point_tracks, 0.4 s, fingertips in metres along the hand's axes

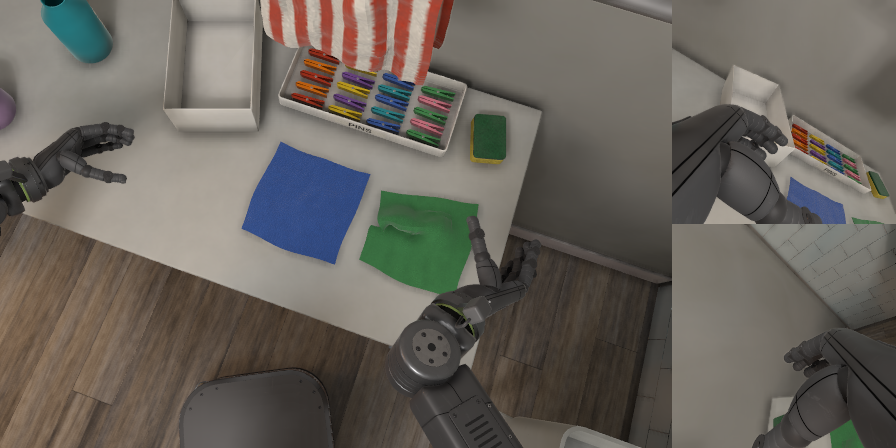R 213 16 638, 17 -90 40, 88 32 35, 81, tips 13 -10 103, 18 89 104, 3 90 105, -11 90 102, -24 88 86. L -323 -104 760, 95 10 31, 5 89 -45, 67, tips 13 1 105, 18 -79 106, 3 -79 105, -11 -80 102, -24 -80 89. Camera 970, 1 -24 -97
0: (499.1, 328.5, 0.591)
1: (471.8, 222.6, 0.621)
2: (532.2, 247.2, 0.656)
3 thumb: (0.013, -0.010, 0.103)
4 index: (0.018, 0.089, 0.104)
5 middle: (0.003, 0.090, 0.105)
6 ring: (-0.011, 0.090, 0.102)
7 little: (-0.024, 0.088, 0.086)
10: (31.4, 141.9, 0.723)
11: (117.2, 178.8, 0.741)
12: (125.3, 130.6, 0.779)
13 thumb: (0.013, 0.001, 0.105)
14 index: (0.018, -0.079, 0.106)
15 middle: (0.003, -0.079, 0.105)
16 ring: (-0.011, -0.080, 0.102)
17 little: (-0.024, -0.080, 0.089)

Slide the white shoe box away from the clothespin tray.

0: (500.0, 328.7, 0.591)
1: (472.6, 222.8, 0.621)
2: (533.0, 247.4, 0.656)
10: (62.2, 113.9, 0.720)
11: (146.1, 156.2, 0.778)
12: (148.6, 114.1, 0.803)
13 thumb: (0.013, -0.009, 0.105)
14 index: (0.018, -0.073, 0.106)
15 middle: (0.003, -0.075, 0.105)
16 ring: (-0.010, -0.073, 0.102)
17 little: (-0.023, -0.074, 0.092)
